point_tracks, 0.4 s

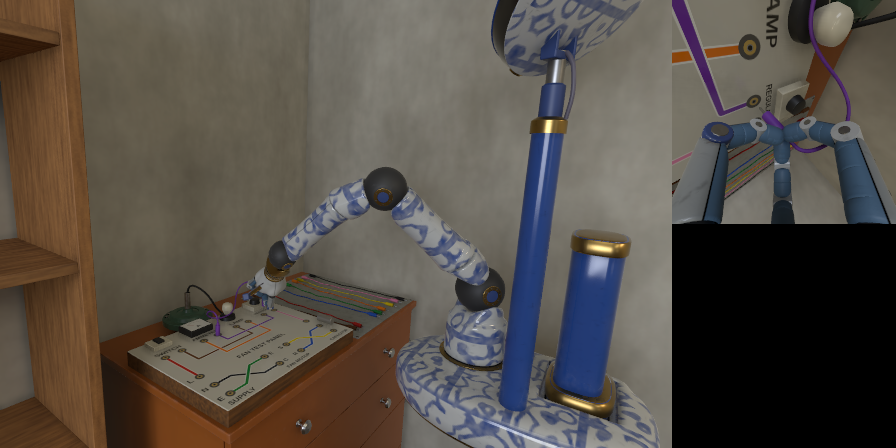R -221 220 1202, -34 56 76, -28 -83 49, 1, tips 0 -9 130, 8 2 133, -8 2 133. Base. Camera 1439, 4 -98 -18
0: (271.1, 277.0, 1.111)
1: (263.4, 298.0, 1.197)
2: (262.1, 291.6, 1.207)
3: (0.000, -0.009, 0.130)
4: (0.008, 0.002, 0.133)
5: (-0.008, 0.002, 0.133)
base: (0.000, 0.000, 0.000)

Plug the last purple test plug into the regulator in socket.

0: (270.9, 280.8, 1.112)
1: (263.2, 301.4, 1.198)
2: (262.0, 295.3, 1.208)
3: (0.000, -0.007, 0.130)
4: (0.000, 0.000, 0.127)
5: (0.001, 0.000, 0.127)
